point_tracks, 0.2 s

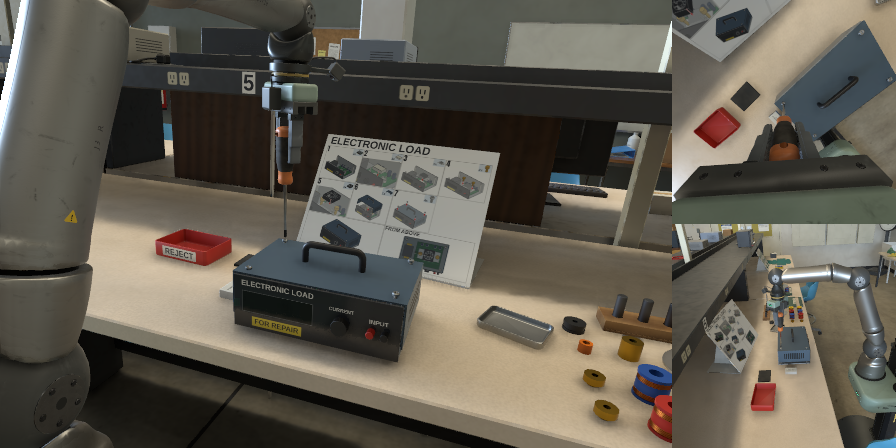R -84 -123 782, -6 95 30, 55 28 -79, 31. Base. Camera 388, 6 -95 -30
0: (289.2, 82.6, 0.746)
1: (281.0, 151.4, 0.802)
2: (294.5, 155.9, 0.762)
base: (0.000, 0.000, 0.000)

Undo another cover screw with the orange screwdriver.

0: (289.1, 82.6, 0.744)
1: (287.7, 152.0, 0.800)
2: (287.1, 155.6, 0.760)
